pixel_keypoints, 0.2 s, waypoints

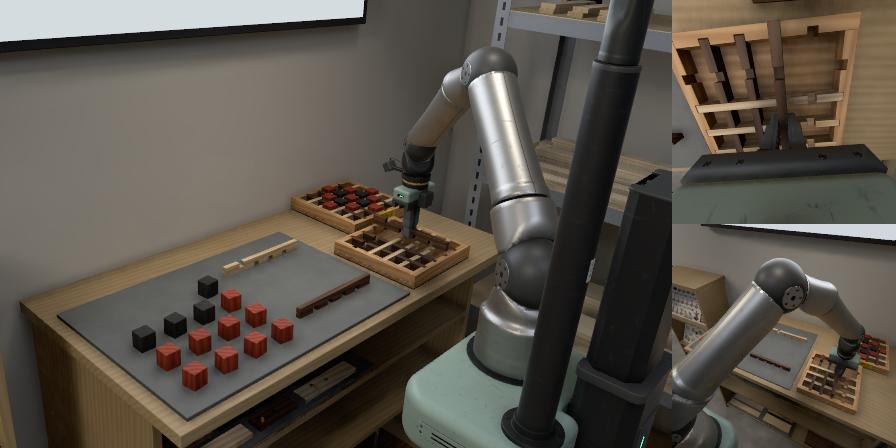R 181 17 1645, -7 91 41, 66 -27 70, 11. Camera 1530, 6 -91 -40

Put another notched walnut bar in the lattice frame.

R577444501569513504574510499
